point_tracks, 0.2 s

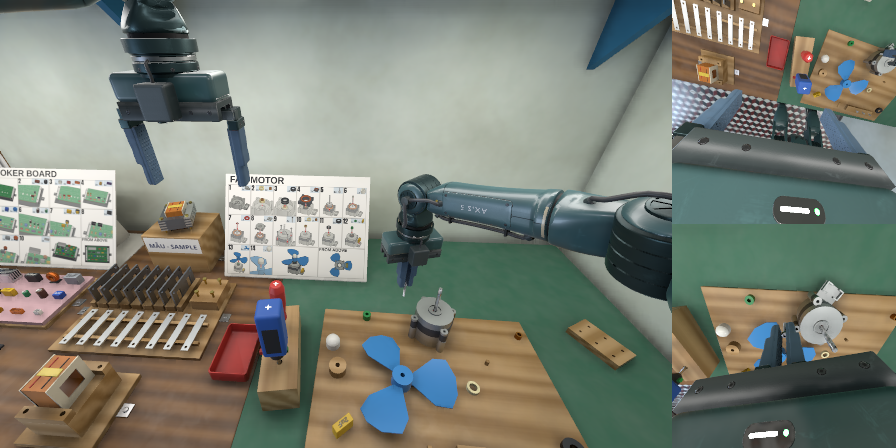R 151 123 617, 0 84 54, 98 -11 16, 8. L -183 -65 374, 0 84 54, 100 3 -4, 110. Base. Camera 587, 0 -84 -54
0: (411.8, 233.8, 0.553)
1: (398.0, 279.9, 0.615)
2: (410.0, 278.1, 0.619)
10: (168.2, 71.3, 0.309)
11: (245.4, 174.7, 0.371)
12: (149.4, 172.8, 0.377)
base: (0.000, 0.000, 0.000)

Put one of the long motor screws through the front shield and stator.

0: (410.6, 238.7, 0.563)
1: (399.0, 283.1, 0.626)
2: (407.5, 281.7, 0.630)
10: (168.5, 71.2, 0.309)
11: (245.7, 174.7, 0.371)
12: (149.6, 172.8, 0.376)
